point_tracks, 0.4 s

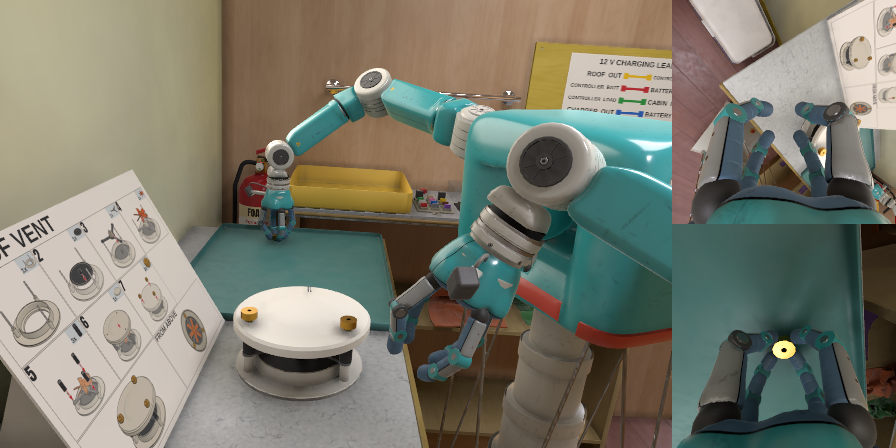R -157 29 1372, -6 96 29, 93 -5 37, 23, tips 0 -18 123, 19 0 123, 0 18 124, -20 0 123. L 81 124 510, -51 80 31, -83 -36 -42, 37, tips 0 25 123, 25 0 123, 0 -25 123, -25 0 123. Base. Camera 454, 6 -96 -29
0: (277.1, 189.7, 1.338)
1: (267.9, 234.2, 1.364)
2: (283.4, 233.3, 1.380)
3: (0.000, -0.018, 0.123)
4: (0.019, 0.000, 0.123)
5: (0.000, 0.018, 0.124)
6: (-0.020, 0.000, 0.123)
10: (490.6, 253.6, 0.472)
11: (394.7, 341.4, 0.498)
12: (439.0, 356.5, 0.522)
13: (0.000, 0.025, 0.123)
14: (0.025, 0.000, 0.123)
15: (0.000, -0.025, 0.123)
16: (-0.025, 0.000, 0.123)
base: (0.000, 0.000, 0.000)

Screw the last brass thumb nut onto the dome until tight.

0: (277.1, 187.1, 1.332)
1: (268.1, 231.8, 1.358)
2: (283.2, 231.0, 1.374)
4: (0.017, 0.000, 0.124)
5: (0.000, 0.016, 0.123)
6: (-0.016, 0.000, 0.123)
10: (490.4, 253.6, 0.472)
11: (394.5, 341.5, 0.498)
12: (439.0, 356.6, 0.522)
14: (0.026, 0.000, 0.124)
